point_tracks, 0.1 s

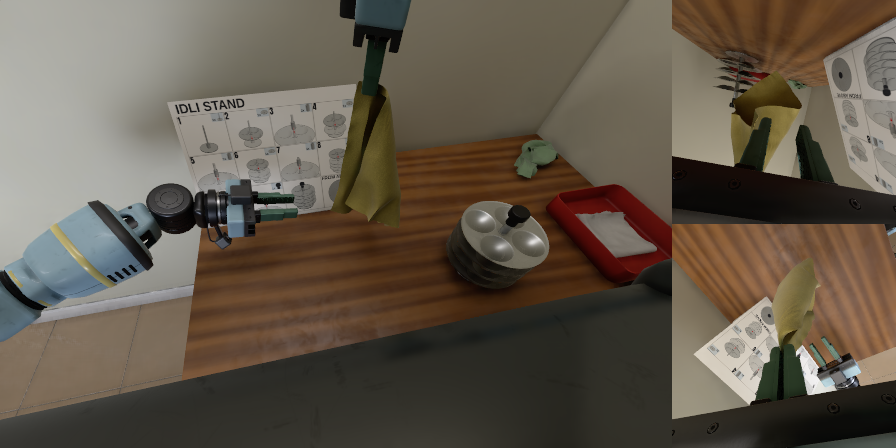R 47 -191 356, -4 45 89, -19 87 -45, 2. L -96 -38 545, 93 -6 37, -27 -78 57, 30. Base. Camera 565, 0 -60 -80
0: (390.1, -36.2, 0.248)
1: (370.9, 76.4, 0.361)
2: (368.6, 86.9, 0.351)
10: (226.3, 206.8, 0.501)
11: (286.8, 196.2, 0.559)
12: (290.9, 213.9, 0.531)
base: (0.000, 0.000, 0.000)

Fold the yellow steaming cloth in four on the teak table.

0: (389.0, -37.0, 0.249)
1: (369.3, 74.6, 0.362)
2: (368.7, 86.7, 0.351)
10: (226.3, 206.8, 0.501)
11: (286.9, 196.2, 0.559)
12: (291.0, 213.9, 0.531)
